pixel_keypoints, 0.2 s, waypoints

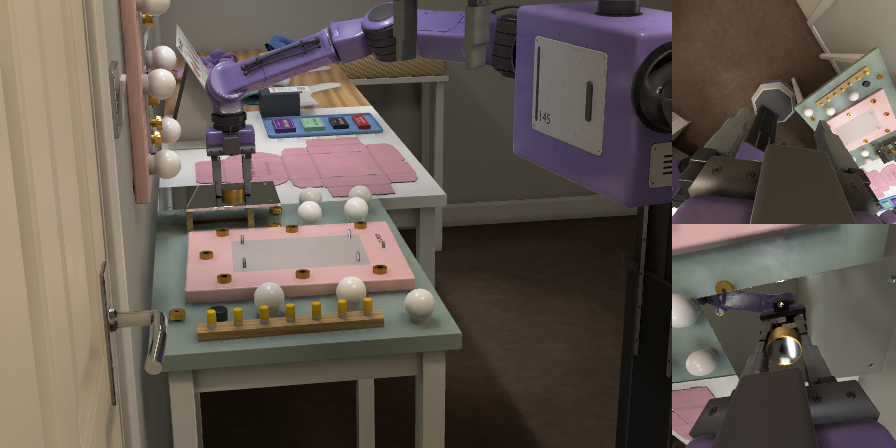R -207 -73 2152, 2 95 31, -99 7 -14, 47. L 126 -206 1299, 2 95 31, -73 -20 65, 94. Base. Camera 662, -2 -95 -31

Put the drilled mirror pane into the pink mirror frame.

R395348494412435494384437495 L603116500 B500500500
